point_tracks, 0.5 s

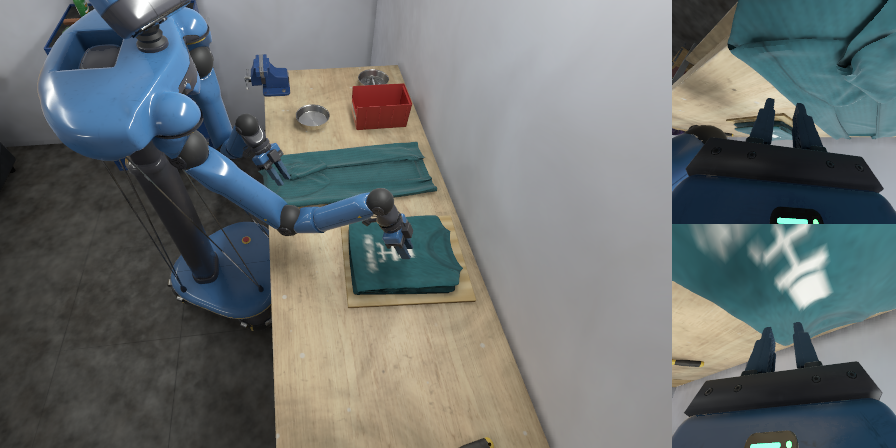R 218 82 1168, 44 64 63, 31 -77 56, 28. L -192 -162 1359, 47 75 46, 57 -66 49, 28. Base. Camera 1991, 3 -58 -81
0: (392.2, 224.9, 1.093)
1: (403.9, 255.9, 1.155)
2: (407.0, 243.4, 1.182)
10: (263.2, 150.2, 1.303)
11: (286.0, 174.2, 1.371)
12: (277.6, 182.2, 1.347)
base: (0.000, 0.000, 0.000)

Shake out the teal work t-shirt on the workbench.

0: (391.3, 198.6, 1.137)
1: (405.9, 228.1, 1.199)
2: (407.3, 216.3, 1.227)
10: (268.2, 145.4, 1.330)
11: (289.0, 169.6, 1.398)
12: (284.8, 174.4, 1.384)
